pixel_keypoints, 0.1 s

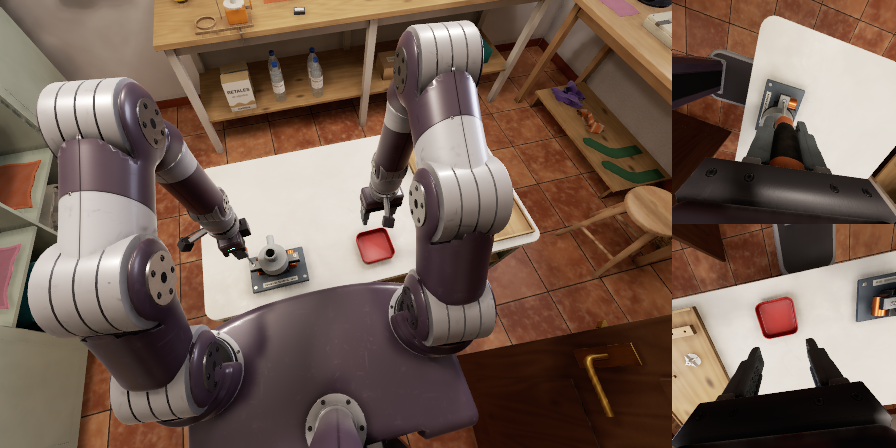R 111 -21 832, 0 46 89, -97 21 -11, 60. L -247 62 785, 0 45 89, -35 -84 42, 30. Base. Head -13 63. Camera 958, 0 -45 -89

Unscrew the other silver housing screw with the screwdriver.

R545451500 L389504500403529492405539508 B500500500
